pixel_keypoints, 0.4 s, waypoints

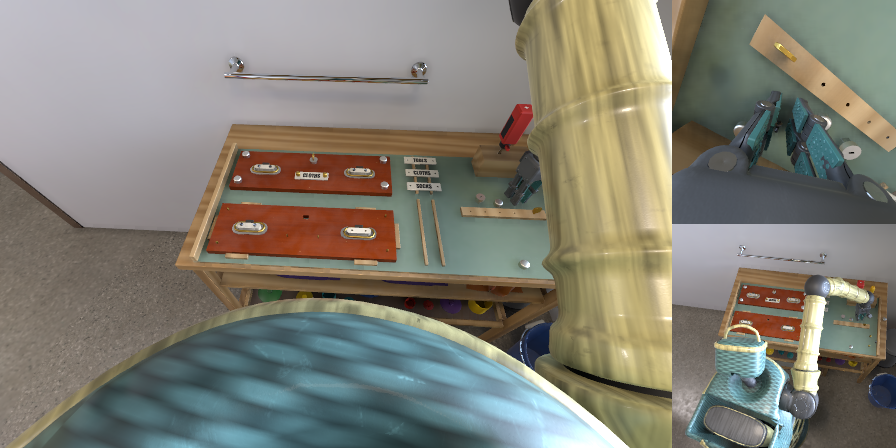R 536 -87 866, 2 56 83, -96 24 -14, 18. Base. Camera 700, 0 -57 -82

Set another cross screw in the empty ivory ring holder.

R700416513 B500500500
